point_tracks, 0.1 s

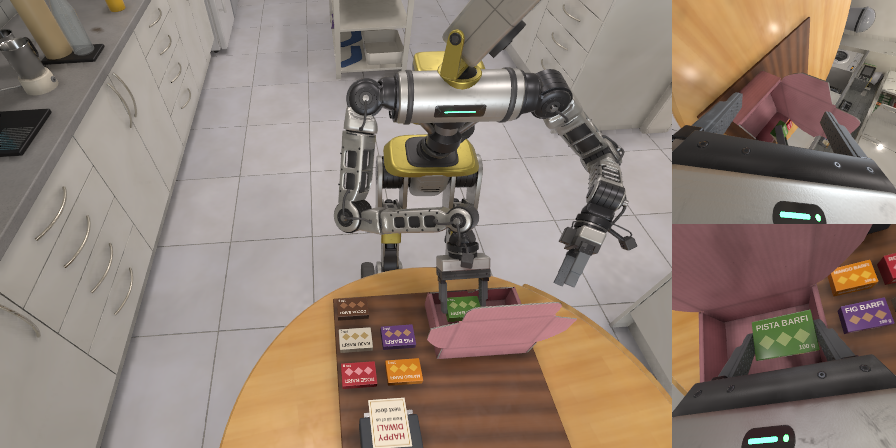R 298 193 916, 6 98 16, -100 6 -2, 79. L 518 127 881, -42 91 2, -34 -14 -93, 110. Base. Camera 1702, -3 -63 -78
0: (461.7, 255.4, 0.897)
1: (483.0, 303.7, 0.917)
2: (441.1, 306.5, 0.915)
10: (587.5, 231.2, 0.878)
11: (570.9, 279.4, 0.820)
12: (558.6, 279.4, 0.941)
base: (0.000, 0.000, 0.000)

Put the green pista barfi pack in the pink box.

0: (483.1, 261.1, 0.885)
1: (503.7, 309.9, 0.905)
2: (463.0, 312.8, 0.904)
10: (587.5, 231.3, 0.878)
11: (570.8, 279.4, 0.820)
12: (558.6, 279.4, 0.941)
